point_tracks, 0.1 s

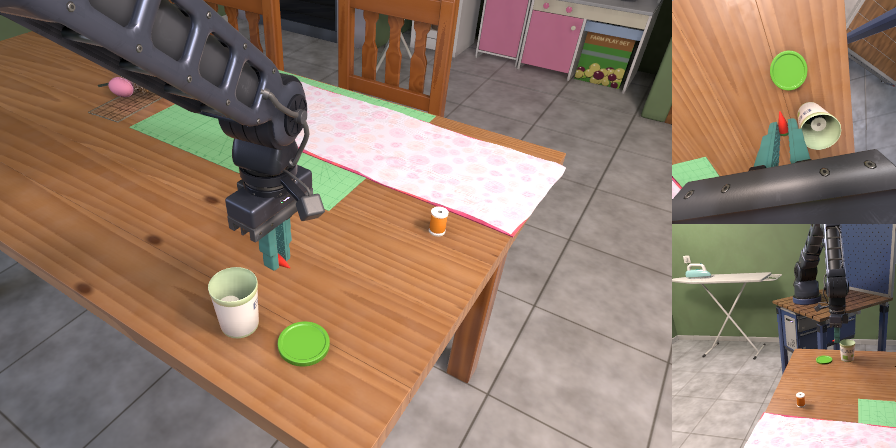R -82 43 736, 0 78 63, -61 50 -62, 13. Camera 620, 0 -78 -63
0: (268.8, 182.9, 0.660)
1: (283.7, 248.2, 0.746)
2: (267.5, 261.1, 0.726)

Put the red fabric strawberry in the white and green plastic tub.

0: (227.6, 190.8, 0.650)
1: (246.4, 256.9, 0.734)
2: (230.8, 268.8, 0.716)
